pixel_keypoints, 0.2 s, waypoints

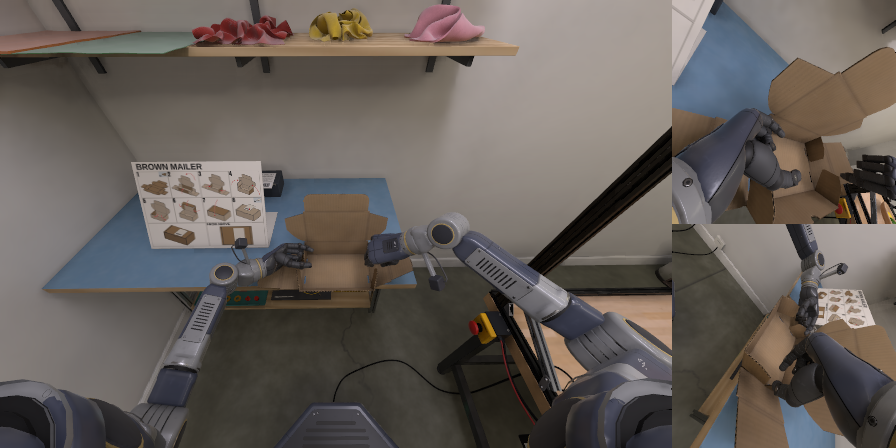R 119 115 644, 0 42 91, -100 1 0, 8, tips 16 30 124, 16 62 124, 6 44 74, -10 40 66, -21 39 59. L -85 101 689, 99 13 8, 1 50 -87, 38, tips 15 -10 124, 15 -83 125, 6 -43 75, -10 -40 66, -21 -39 60. Base. Head 0 45. Camera 1439, 0 -71 -71

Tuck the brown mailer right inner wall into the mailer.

R547545527546563522533563522t500498500i500503501m500500500r500500500l500500500 L433541505471559498473539510t500500500i498496499m500500499r500500500l500500500 B500500500 E499500
